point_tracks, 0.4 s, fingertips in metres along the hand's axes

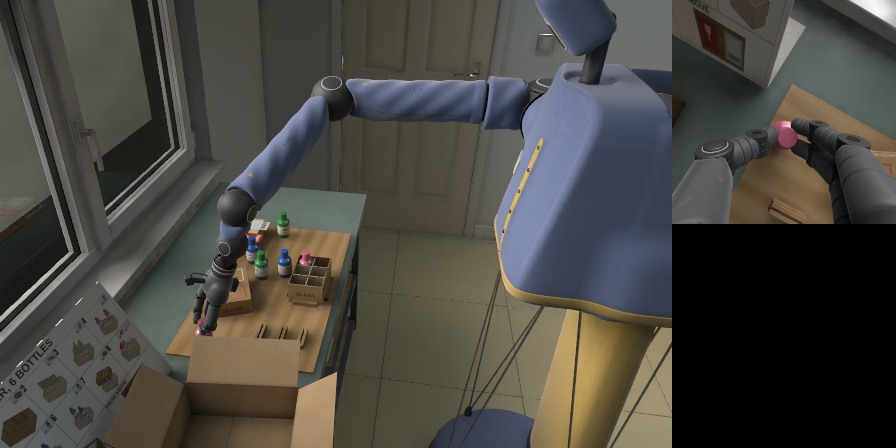R -347 259 1405, -38 81 46, -26 -57 78, 15, tips 0 -18 176, 15 18 178, -15 20 178. Base. Camera 1060, 1 -86 -52
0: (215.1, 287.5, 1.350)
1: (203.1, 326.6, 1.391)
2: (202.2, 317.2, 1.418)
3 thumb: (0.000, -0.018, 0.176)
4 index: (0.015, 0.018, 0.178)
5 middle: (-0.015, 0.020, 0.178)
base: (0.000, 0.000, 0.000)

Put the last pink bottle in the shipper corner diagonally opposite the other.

0: (215.5, 260.0, 1.313)
1: (202.9, 299.0, 1.360)
2: (202.4, 293.7, 1.376)
3 thumb: (0.000, -0.009, 0.173)
4 index: (0.015, 0.011, 0.176)
5 middle: (-0.015, 0.013, 0.176)
